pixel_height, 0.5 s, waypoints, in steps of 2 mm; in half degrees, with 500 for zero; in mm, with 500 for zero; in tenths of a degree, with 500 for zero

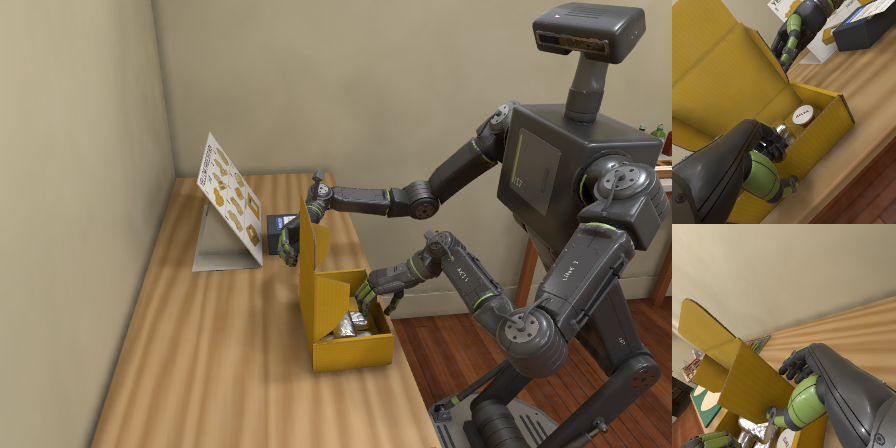R -59 621 1022, 36 30 -88, -93 4 -37, 49, tips 15 12 125, 21 75 126, 4 75 125, -12 75 122, -28 77 109. L 111 707 926, -17 98 2, 98 17 -8, 35, tips 15 -21 124, 21 -72 125, 4 -72 125, -12 -72 122, -28 -75 109. Base. Camera 1565, 1 47 88, 100 -2 0

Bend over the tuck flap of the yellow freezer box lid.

R301245473505519496494t500506500i500500500m500500500r500500500l500500500 L377293454496516501501t500500500i499500500m500501500r500500499l500500500
